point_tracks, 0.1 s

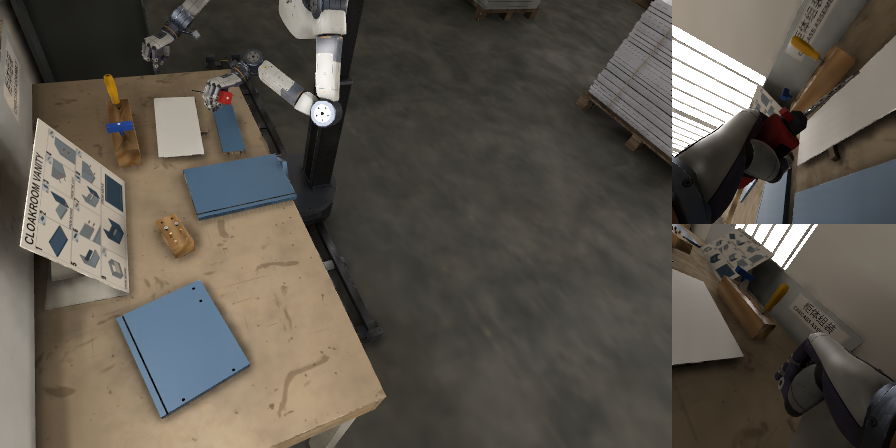R -704 -606 1592, -37 83 42, -39 27 -88, 0, tips 21 43 81, 18 44 123, 6 44 75, -10 41 66, -23 39 60. L -438 -412 1459, -31 92 24, 71 5 70, 0, tips 15 -36 122, 21 -56 121, 5 -46 121, -12 -55 122, -28 -57 109. Base. Camera 1888, 16 -63 -76
0: (159.3, 35.0, 1.541)
1: (155.3, 66.8, 1.600)
2: (151.3, 66.4, 1.583)
3: (0.021, 0.043, 0.081)
4: (0.018, 0.044, 0.123)
5: (0.006, 0.044, 0.075)
6: (-0.010, 0.041, 0.066)
7: (-0.023, 0.039, 0.060)
10: (219.8, 72.9, 1.429)
11: (214.2, 107.7, 1.466)
12: (209.0, 106.3, 1.452)
13: (0.015, -0.036, 0.122)
14: (0.021, -0.056, 0.121)
15: (0.005, -0.046, 0.121)
16: (-0.012, -0.055, 0.122)
17: (-0.028, -0.057, 0.109)
base: (0.000, 0.000, 0.000)

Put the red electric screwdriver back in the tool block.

0: (159.4, 35.0, 1.541)
1: (155.4, 66.7, 1.600)
2: (151.4, 66.4, 1.583)
3: (0.022, 0.045, 0.081)
4: (0.018, 0.046, 0.123)
5: (0.006, 0.043, 0.075)
6: (-0.010, 0.040, 0.067)
10: (216.4, 71.5, 1.424)
11: (209.9, 106.4, 1.455)
12: (204.5, 104.6, 1.441)
13: (0.015, -0.060, 0.112)
14: (0.020, -0.046, 0.118)
16: (-0.012, -0.056, 0.122)
17: (-0.027, -0.055, 0.109)
